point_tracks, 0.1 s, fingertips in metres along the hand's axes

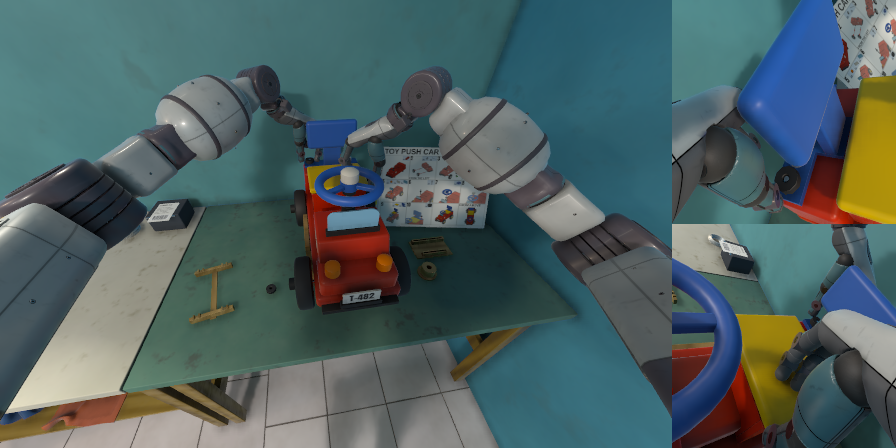R 71 -137 636, -2 74 67, -81 -40 42, 51, tips 21 22 153, 33 95 154, 9 93 154. L -92 -229 762, 6 78 63, -65 51 -56, 2, tips 1 -42 153, 42 -74 155, 9 -56 88. Base. Head -9 41. Camera 1415, 0 -75 -66
0: (364.6, 131.6, 0.555)
1: (370.9, 178.6, 0.621)
2: (349.4, 170.8, 0.651)
3 thumb: (0.021, 0.022, 0.153)
4 index: (0.033, 0.095, 0.154)
5 middle: (0.009, 0.093, 0.154)
10: (302.6, 117.8, 0.687)
11: (305.5, 156.7, 0.756)
12: (310.2, 154.5, 0.768)
13 thumb: (0.001, -0.042, 0.153)
14 index: (0.042, -0.074, 0.155)
15 middle: (0.009, -0.056, 0.088)
base: (0.000, 0.000, 0.000)
head: (-0.149, 0.722)

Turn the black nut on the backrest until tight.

0: (363.6, 135.5, 0.564)
1: (371.0, 181.5, 0.627)
2: (349.5, 174.1, 0.659)
4 index: (0.034, 0.095, 0.155)
5 middle: (0.009, 0.093, 0.155)
10: (302.8, 118.1, 0.689)
11: (304.4, 157.4, 0.755)
12: (311.5, 154.1, 0.774)
13 thumb: (0.012, -0.033, 0.153)
14 index: (0.032, -0.083, 0.155)
15 middle: (0.009, -0.056, 0.087)
head: (-0.152, 0.720)
